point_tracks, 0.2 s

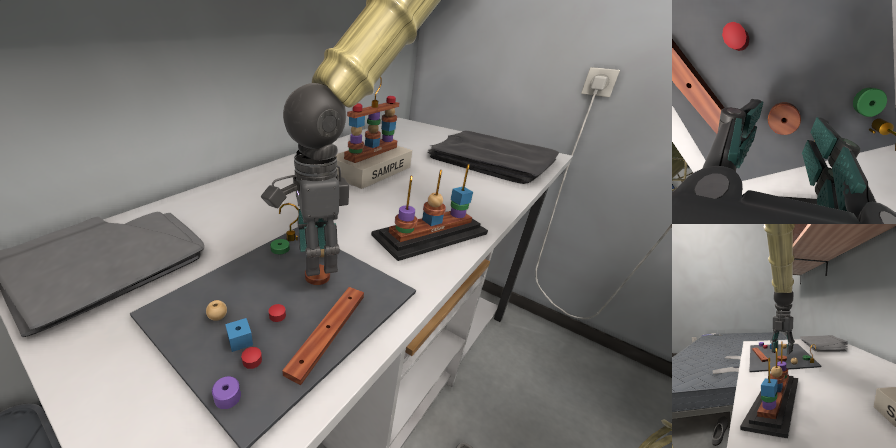R -32 49 618, -1 86 51, -24 -50 83, 60. Camera 1204, 1 -86 -52
0: (315.3, 188.1, 0.557)
1: (321.4, 265.6, 0.585)
2: (312.2, 239.3, 0.652)

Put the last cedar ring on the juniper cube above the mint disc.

0: (315.0, 201.0, 0.568)
1: (321.4, 276.3, 0.597)
2: (312.4, 249.2, 0.663)
